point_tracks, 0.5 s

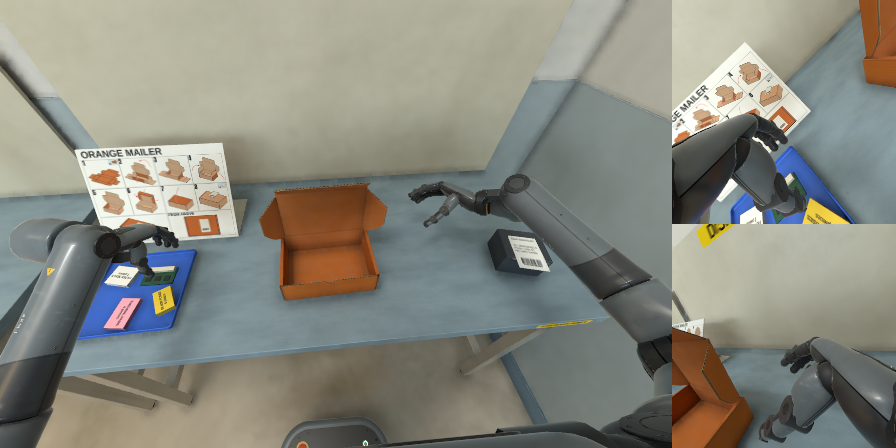R 240 -44 692, -79 47 39, -19 -80 57, 83, tips 17 -3 124, 28 96 125, 6 97 125, -17 96 121. L -440 84 618, 0 68 73, -9 73 -68, 74, tips 17 -1 123, 28 -92 124, 6 -92 125, -17 -92 121. Base. Camera 1495, 0 -68 -73
0: (462.9, 184.4, 0.645)
1: (428.0, 221.9, 0.662)
2: (413.6, 194.0, 0.721)
3: (0.017, -0.003, 0.124)
4: (0.028, 0.096, 0.125)
5: (0.006, 0.097, 0.125)
6: (-0.017, 0.096, 0.121)
10: (130.5, 224.1, 0.530)
11: (148.3, 272.6, 0.587)
12: (169.7, 241.8, 0.650)
13: (0.017, -0.001, 0.123)
14: (0.028, -0.092, 0.124)
15: (0.006, -0.092, 0.125)
16: (-0.017, -0.092, 0.121)
base: (0.000, 0.000, 0.000)

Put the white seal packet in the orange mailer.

6: (-0.017, 0.097, 0.121)
10: (79.2, 220.9, 0.540)
11: (101.0, 268.7, 0.598)
12: (127.8, 238.6, 0.661)
13: (0.017, -0.002, 0.123)
14: (0.027, -0.092, 0.124)
